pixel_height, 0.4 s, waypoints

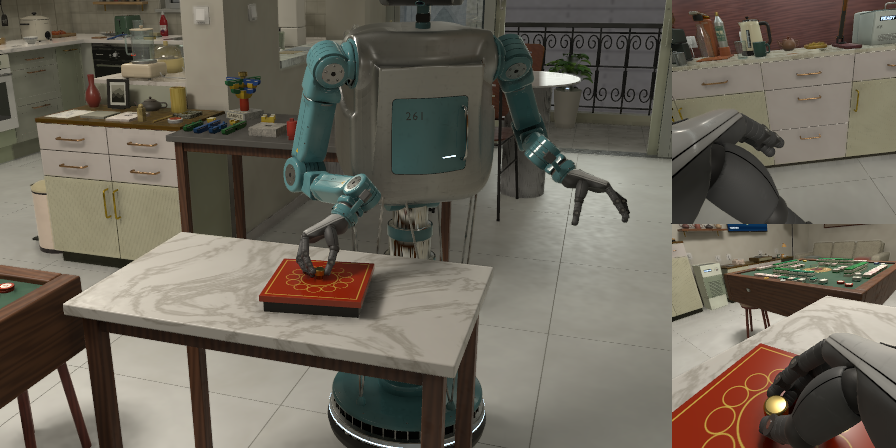R -44 609 1491, 2 73 -69, -100 0 -3, 17, tips 15 30 125, 24 61 126, 6 62 125. L 631 561 1683, 5 78 -62, -99 13 8, 96, tips 15 12 123, 21 -106 124, 4 -106 125. Base. Camera 668, 0 32 95, 100 1 0

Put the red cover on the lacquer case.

R318265068500500500506t500497500i500504500m500504500 L599217107
